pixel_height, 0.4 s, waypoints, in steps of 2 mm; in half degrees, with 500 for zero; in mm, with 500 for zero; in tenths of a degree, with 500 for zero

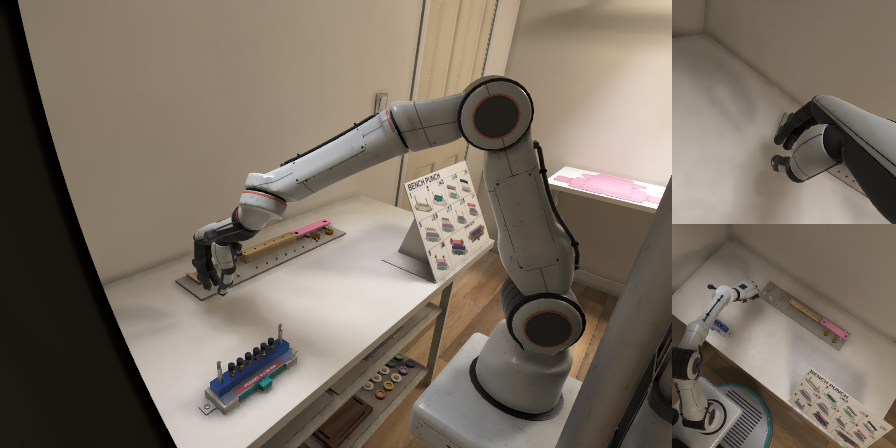R -240 515 778, -4 100 3, -76 -5 64, 20, tips 22 45 176, 34 86 178, 9 87 178, -14 57 94, -30 56 85. Base. Camera 1406, 3 41 91, 100 -7 0

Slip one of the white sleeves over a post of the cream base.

R208264441503501502499t500501500i500501500m499500500r500501500l499500500 B500500500
